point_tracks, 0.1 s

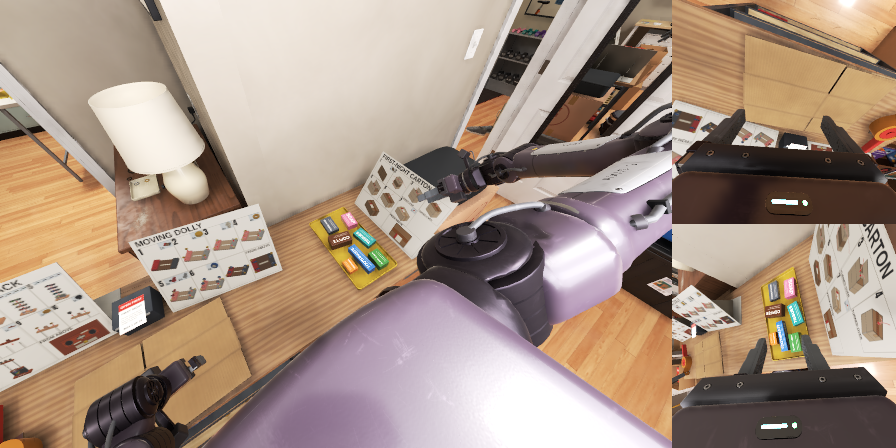R 304 -85 751, -60 29 74, 78 1 63, 50. L -373 369 522, -25 42 87, -69 55 -46, 110. Base. Head -46 50. Camera 856, 0 -64 -77
0: (462.2, 182.6, 0.662)
1: (419.8, 196.7, 0.730)
2: (430.8, 198.5, 0.773)
10: (151.1, 394.0, 0.418)
11: (144.8, 407.3, 0.492)
12: (202.2, 358.2, 0.552)
base: (0.000, 0.000, 0.000)
head: (-0.801, 0.872)

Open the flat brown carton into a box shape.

0: (461.7, 182.5, 0.662)
1: (419.4, 196.6, 0.730)
2: (430.4, 198.4, 0.773)
10: (150.7, 393.9, 0.418)
11: (144.6, 407.3, 0.493)
12: (201.9, 358.2, 0.553)
base: (-0.001, 0.062, -0.035)
